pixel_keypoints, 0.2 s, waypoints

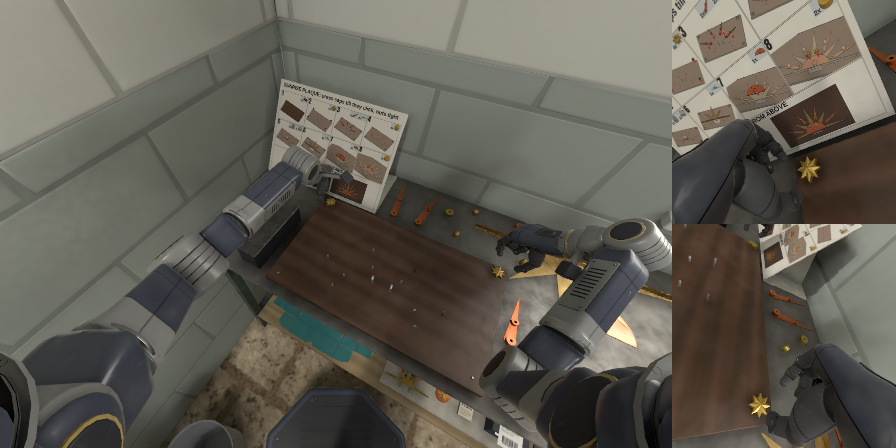R 424 87 672, 0 61 80, -51 -69 52, 21, tips 16 22 124, 15 72 125, 6 43 74, -10 40 66, -21 39 60. L -36 -92 840, -1 60 80, -26 77 -58, 22, tips 15 -21 124, 15 -72 125, 6 -43 74, -10 -40 66, -21 -40 59. Base. Head 0 53. Camera 680, 0 -60 -80

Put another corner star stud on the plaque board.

R700509499678560502666545497t500500500i500500500m500500500r500500500l500500500 L465398476467452481471441475t500501500i500500500m500500500r500500500l500500500 B500500500
